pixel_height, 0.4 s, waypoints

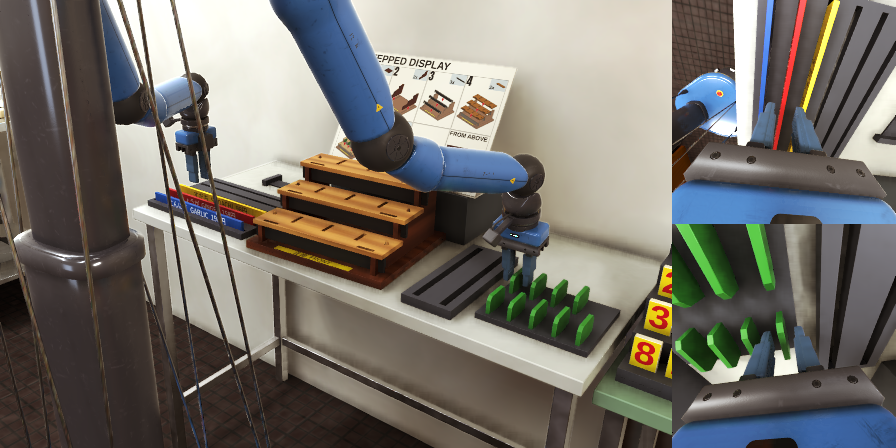R 364 595 1154, 11 98 14, -78 0 63, 30. L -347 534 1583, 0 100 0, 63 0 78, 27. Base. Camera 636, 0 39 92, 100 0 0

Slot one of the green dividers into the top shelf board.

R517274041500500500470 L199175102 B500500500
